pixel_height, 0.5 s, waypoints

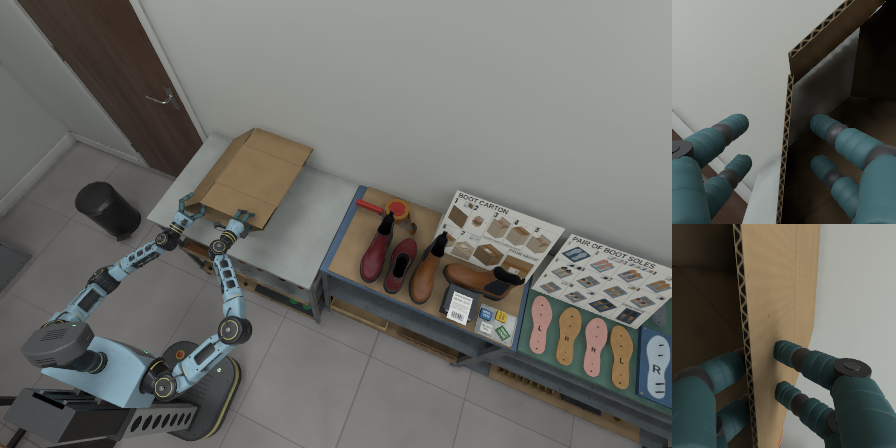R -367 1291 699, 37 29 88, 11 -96 27, 0, tips 19 -15 128, 19 -1 127, -19 -1 127, -19 -15 129. L -617 1342 794, 52 -17 84, 69 67 -29, 46, tips 19 27 131, 19 -35 131, -19 -35 131, -19 30 131. Base. Camera 1482, 0 89 45, 100 0 0

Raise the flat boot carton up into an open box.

R248212192500500500500t500513495i500481487m500480486r500526485 L197199140500500500482t500490500i500510500m500510500r500491500
